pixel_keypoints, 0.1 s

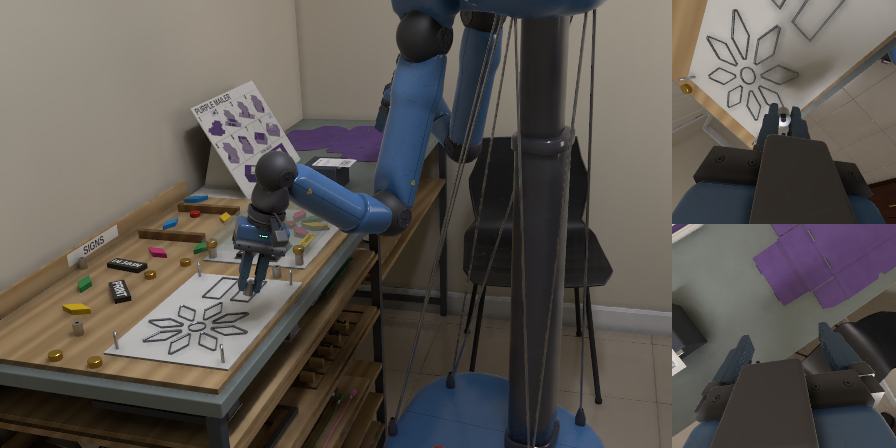R 167 -318 2434, -20 67 71, 66 -44 61, 94. L -161 111 1479, -25 92 32, 95 16 27, 18. Base. Camera 1533, -5 -94 -35

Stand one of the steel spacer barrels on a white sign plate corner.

R563299500541355500564335500 L407519454408610457391609459 B500500500
